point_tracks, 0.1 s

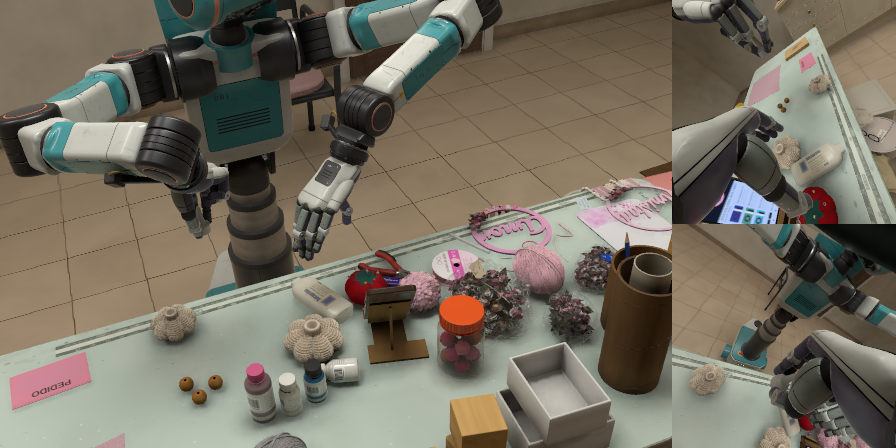R -213 -2 1111, 8 80 59, 2 -59 80, 17, tips 15 29 122, 24 59 122, 7 62 123, -8 28 65, -17 31 57. L -22 15 1209, 8 81 58, 72 -45 53, 93, tips 15 8 122, 21 -102 120, 4 -103 123, -13 -104 120, -28 -100 99. Camera 876, -8 -81 -59
0: (183.2, 155.9, 1.040)
1: (196.9, 228.9, 1.096)
2: (201.0, 214.9, 1.125)
3: (0.015, 0.029, 0.122)
4: (0.024, 0.059, 0.122)
5: (0.007, 0.062, 0.123)
6: (-0.008, 0.028, 0.065)
7: (-0.017, 0.031, 0.057)
10: (314.9, 172.1, 1.139)
11: (345.5, 217.0, 1.239)
12: (297.2, 247.6, 1.180)
13: (0.015, 0.008, 0.122)
14: (0.021, -0.102, 0.120)
15: (0.004, -0.103, 0.123)
16: (-0.013, -0.104, 0.120)
17: (-0.028, -0.100, 0.099)

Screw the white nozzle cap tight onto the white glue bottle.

0: (183.3, 156.3, 1.040)
1: (197.6, 226.5, 1.102)
2: (200.0, 218.0, 1.120)
3: (0.016, 0.047, 0.116)
4: (0.022, 0.052, 0.120)
5: (0.006, 0.051, 0.118)
6: (-0.008, 0.028, 0.064)
7: (-0.016, 0.031, 0.057)
10: (302.3, 189.6, 1.158)
11: (333.3, 232.8, 1.258)
12: (284.0, 262.7, 1.200)
13: (0.015, 0.009, 0.122)
16: (-0.012, -0.103, 0.119)
17: (-0.028, -0.101, 0.099)
